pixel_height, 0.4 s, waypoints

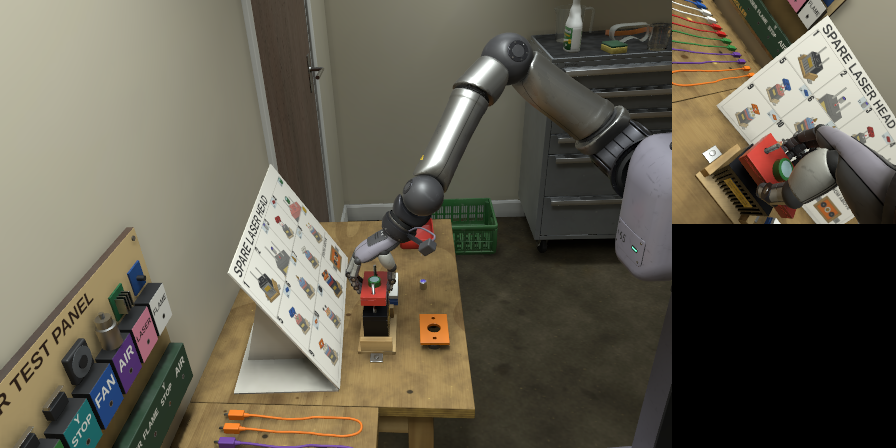R 12 611 830, 0 100 0, -100 0 3, 41, tips 13 11 105, 17 65 105, 3 64 105, -10 63 102. Base. Camera 734, -5 49 87, 100 10 0

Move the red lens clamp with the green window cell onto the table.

R373261183500500500485t499518497i500491499m500495499r500498500 B500500500
